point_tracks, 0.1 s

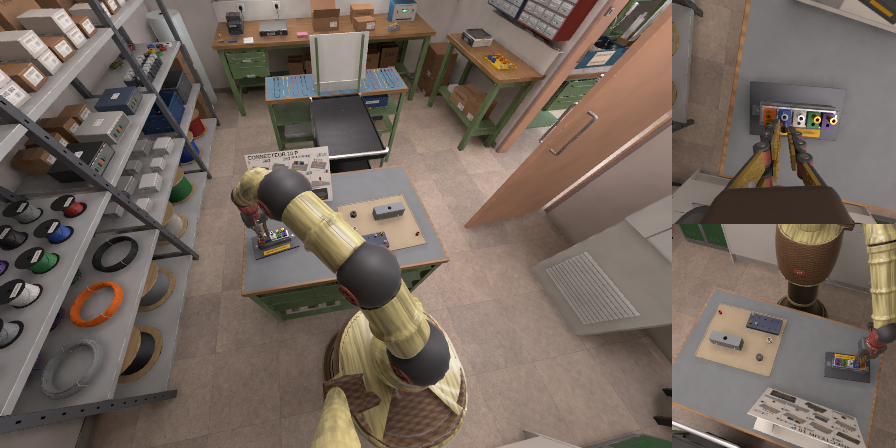R -331 49 1038, 0 54 84, 89 -39 25, 10. Base. Camera 1027, 1 -53 -85
0: (255.7, 219.2, 0.937)
1: (260.3, 234.9, 1.034)
2: (266.6, 232.3, 1.041)
base: (0.000, 0.000, 0.000)

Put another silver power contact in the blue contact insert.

0: (256.1, 219.8, 0.940)
1: (261.2, 235.1, 1.038)
2: (266.5, 233.0, 1.044)
